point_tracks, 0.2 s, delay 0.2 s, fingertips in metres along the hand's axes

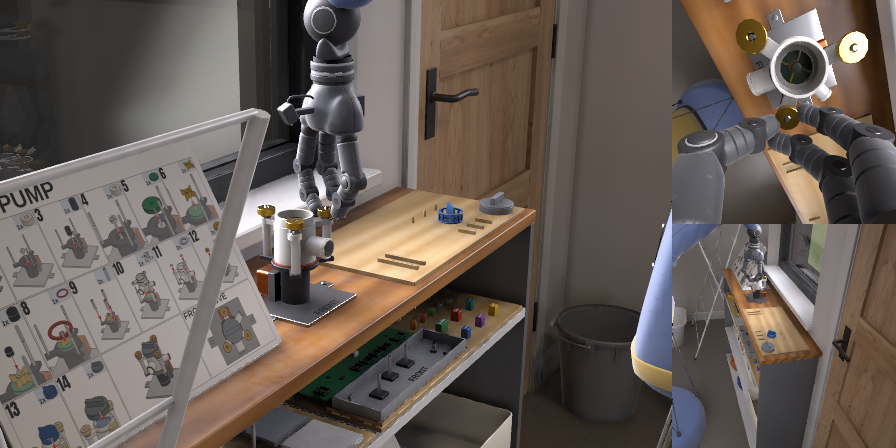R -4 -29 1426, 0 95 32, -53 -27 80, 1, tips 0 -16 175, 15 21 178, -15 -6 171. Camera 1427, 0 -95 -32
0: (331.7, 120.6, 1.388)
1: (335.9, 204.8, 1.418)
2: (328.1, 201.1, 1.434)
3 thumb: (0.000, -0.016, 0.175)
4 index: (0.015, 0.021, 0.178)
5 middle: (-0.015, -0.006, 0.171)

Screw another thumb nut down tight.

0: (331.2, 120.1, 1.387)
1: (332.8, 204.7, 1.415)
2: (330.4, 200.6, 1.434)
3 thumb: (0.000, 0.012, 0.160)
4 index: (0.015, -0.006, 0.166)
5 middle: (-0.015, -0.013, 0.167)
